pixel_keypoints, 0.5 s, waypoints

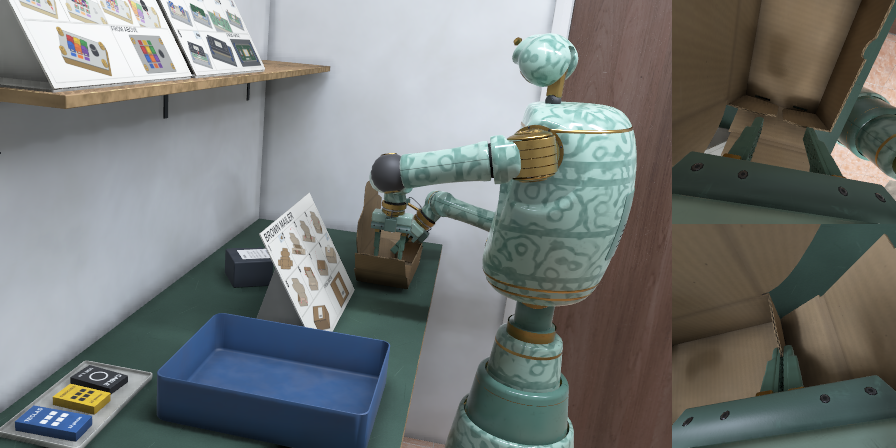R 190 80 2100, -63 69 35, 26 -24 94, 3. L 149 84 1862, -9 95 28, 97 15 -17, 56. Base. Camera 1499, 8 -96 -27

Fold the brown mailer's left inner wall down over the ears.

R583499501557539503558537499 L568470444563526470544526443 B500500500
